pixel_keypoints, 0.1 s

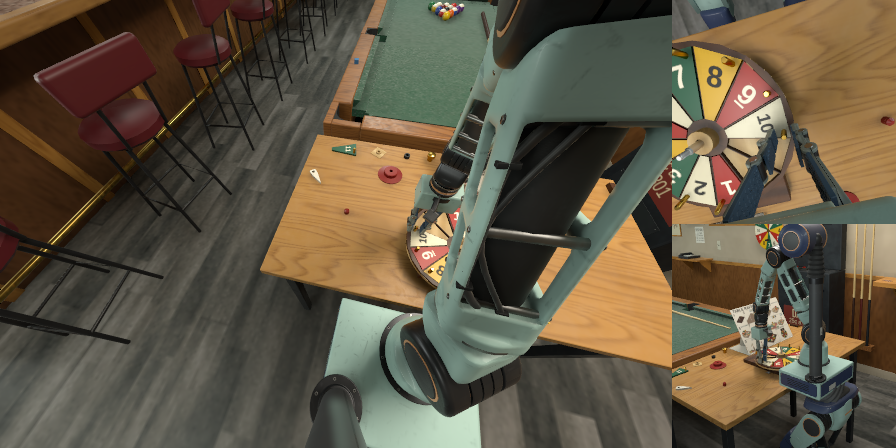R 241 6 664, -1 50 86, -98 -20 10, 26. Base. Camera 660, 0 -52 -86

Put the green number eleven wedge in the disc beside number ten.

R596462481589501484573496485 B500500500
